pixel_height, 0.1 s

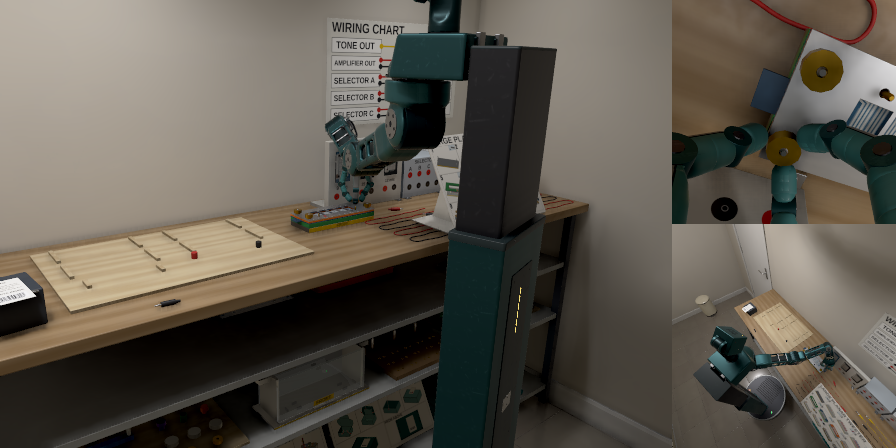R 71 447 1744, 0 100 0, -88 0 -48, 24, tips 0 -22 151, 17 10 151, -17 10 150. Base. Camera 503, 1 29 96, 100 -2 0

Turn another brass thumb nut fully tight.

R355198057500500500515t500495501i509505501m493504501 B500500500
